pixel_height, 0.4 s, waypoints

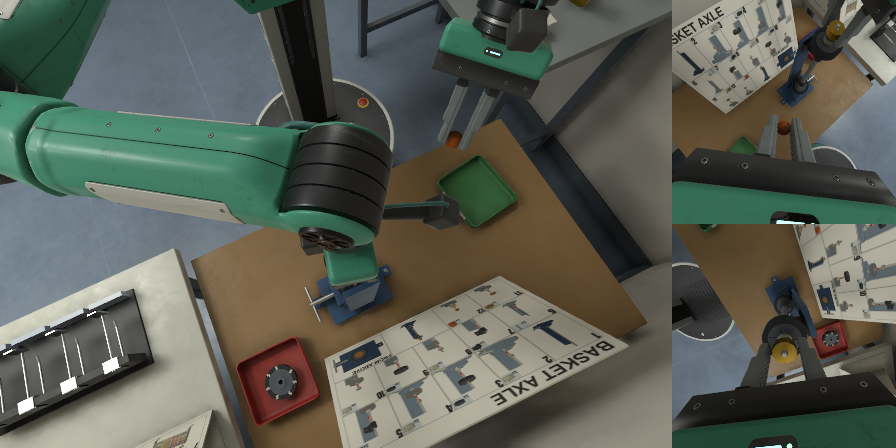R -16 451 104, -1 100 0, 19 0 -98, 37. L 126 415 244, -23 84 -50, -91 0 42, 17. Base. Camera 812, -6 95 30, 100 7 0

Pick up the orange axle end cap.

R346249360500398500500 L455135397500500500492 B500500500
